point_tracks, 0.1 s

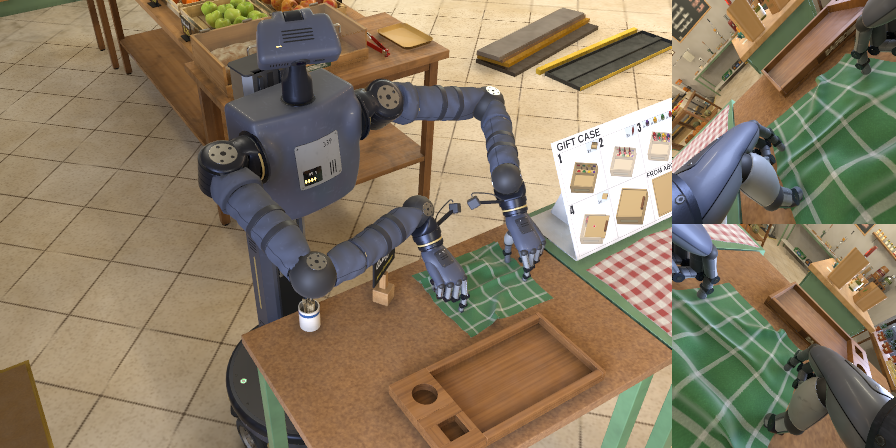R 262 170 1627, 2 78 62, 60 49 -63, 47, tips 15 4 124, 15 90 126, 7 43 74, -10 40 66, -21 40 59. L 440 107 1701, 4 78 62, -39 -56 73, 39, tips 15 -8 124, 14 -81 125, 6 -44 74, -10 -41 66, -22 -39 60. Base. Camera 1169, -3 -78 -62
0: (451.8, 257.2, 1.553)
1: (437.6, 288.0, 1.649)
2: (457.7, 304.0, 1.606)
3: (0.015, 0.004, 0.124)
4: (0.015, 0.090, 0.126)
5: (0.007, 0.043, 0.074)
6: (-0.010, 0.040, 0.066)
7: (-0.021, 0.040, 0.059)
10: (522.3, 228.7, 1.627)
11: (508.9, 259.9, 1.723)
12: (523.1, 274.6, 1.680)
13: (0.015, -0.008, 0.124)
14: (0.014, -0.081, 0.125)
15: (0.006, -0.044, 0.074)
16: (-0.010, -0.041, 0.066)
17: (-0.022, -0.039, 0.060)
base: (0.000, 0.000, 0.000)

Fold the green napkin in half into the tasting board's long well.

0: (451.9, 257.2, 1.553)
1: (437.7, 288.1, 1.649)
2: (457.8, 304.0, 1.606)
3: (0.015, 0.004, 0.125)
5: (0.007, 0.043, 0.075)
10: (521.8, 229.7, 1.629)
11: (509.0, 261.2, 1.724)
12: (521.9, 274.7, 1.684)
13: (0.015, -0.013, 0.124)
14: (0.015, -0.077, 0.125)
